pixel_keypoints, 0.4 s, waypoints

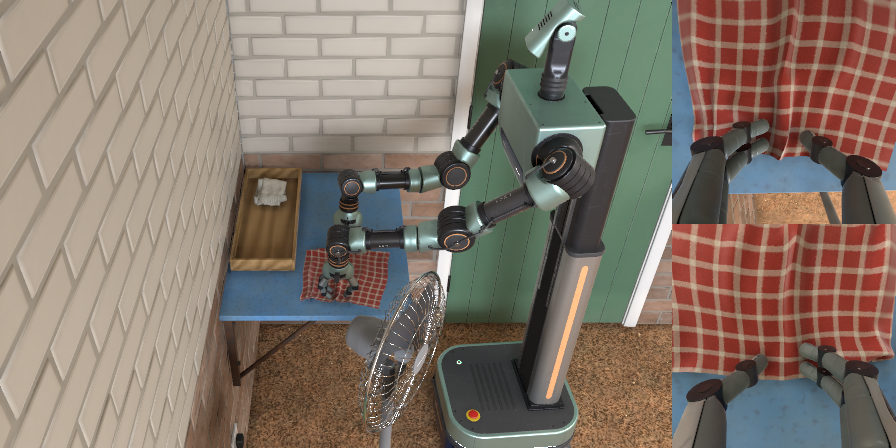R 33 80 2266, -4 87 49, -100 -5 1, 34, tips 0 -26 146, 12 25 146, -12 25 147. L 5 203 2114, -1 67 74, 99 9 -6, 33, tips 0 26 145, 12 -24 147, -12 -24 147. Base. Camera 2322, -1 -78 -63

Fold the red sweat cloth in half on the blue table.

R511488501515538501504536501t500510500i500492500m500492500 L501564501506603501494601501t500493500i500508500m500507500 B500500500
